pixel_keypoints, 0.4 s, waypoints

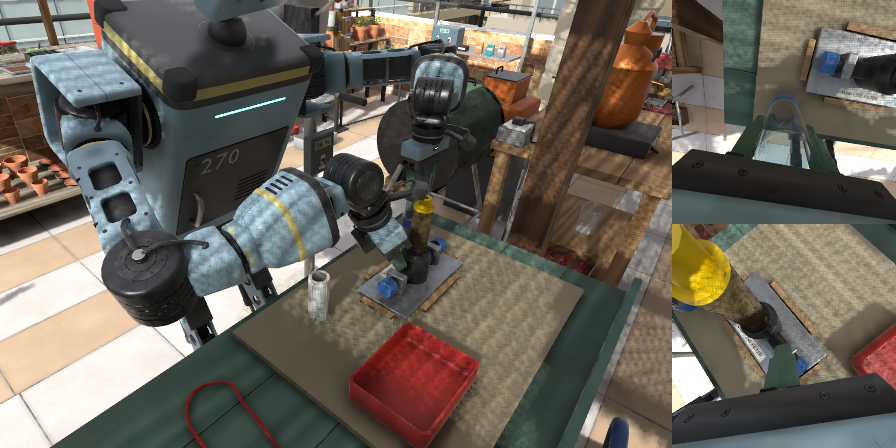R 113 69 789, 42 65 63, 39 50 -77, 0. L 182 -73 959, -3 84 53, -69 37 -63, 53. Base. Camera 566, 4 -84 -53

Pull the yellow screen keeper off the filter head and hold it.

R538493508558552509565564504 L588378506573461509588447502 B500500500
